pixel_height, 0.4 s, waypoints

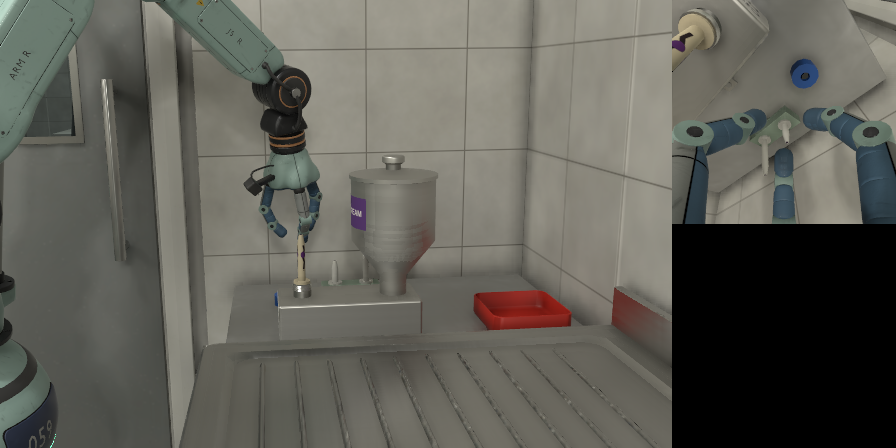R -70 261 1176, 6 97 25, -35 -21 91, 38, tips 0 -26 147, 23 14 147, -24 14 147. Base. Camera 412, 0 21 98, 100 1 0

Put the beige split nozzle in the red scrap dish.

R297211196517486479496t500501500i498499500m501499500 B500500500
